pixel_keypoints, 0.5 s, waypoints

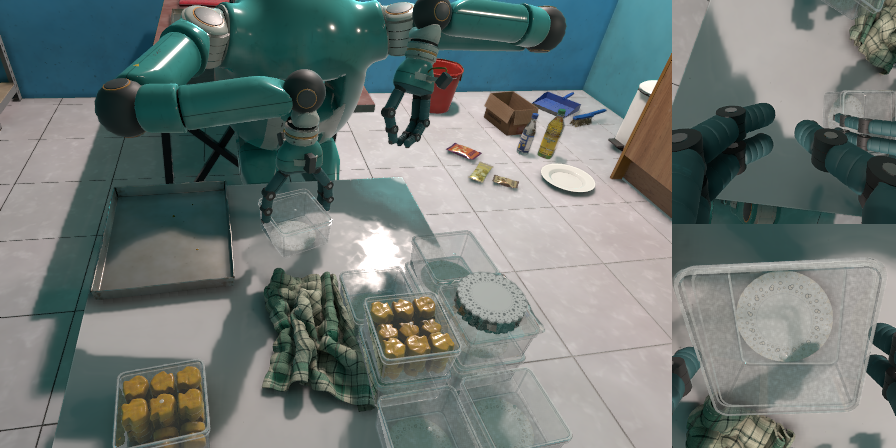R -78 -31 954, -11 82 56, 84 -23 50, 110, tips 0 -64 146, 12 63 147, -12 62 147. L 125 -170 959, -23 95 20, -78 -6 -63, 13, tips 0 16 146, 12 -14 147, -12 -15 147. Camera 642, 7 -78 -62

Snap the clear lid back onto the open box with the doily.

R456394506430488511481466499t500504500i500496501m500496501 L578277500555367498569372502t500500500i500500500m500499500
